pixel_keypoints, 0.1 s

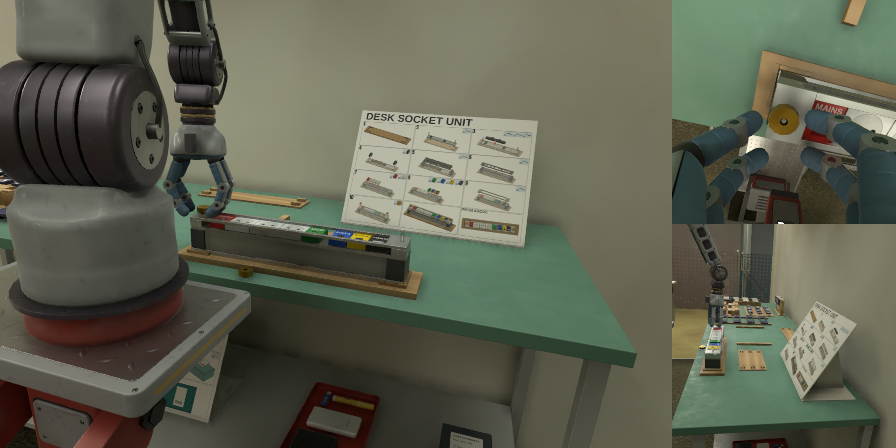R -249 -31 806, -5 97 23, 100 5 -1, 35, tips 19 -25 147, 18 26 147, -18 23 146, -18 -22 146. Base. Camera 322, 4 -95 -30

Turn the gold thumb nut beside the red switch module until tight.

R366375502356475488383471517t500500500i500499500m500501500r500499500
